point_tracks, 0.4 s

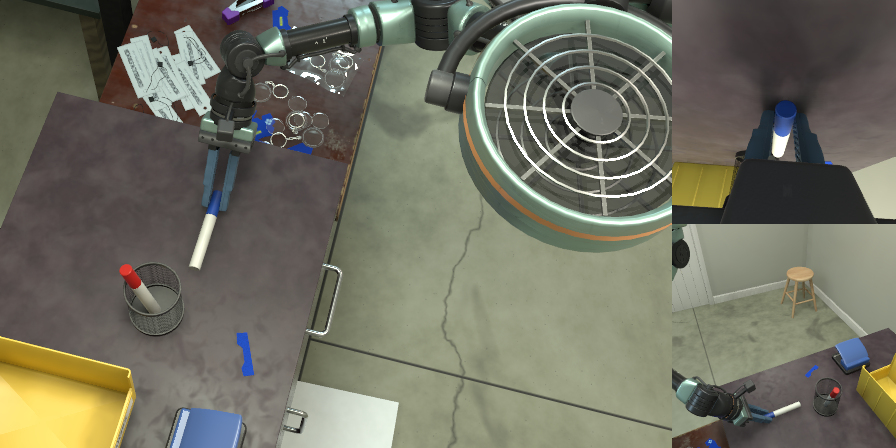R -190 -37 1560, -21 88 43, 97 24 -1, 17. Camera 1434, 9 -41 -91
0: (227.4, 129.9, 1.508)
1: (203.2, 196.5, 1.560)
2: (226.1, 202.2, 1.560)

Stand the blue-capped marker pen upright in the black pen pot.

0: (227.3, 125.4, 1.495)
1: (205.4, 193.3, 1.547)
2: (223.6, 197.7, 1.547)
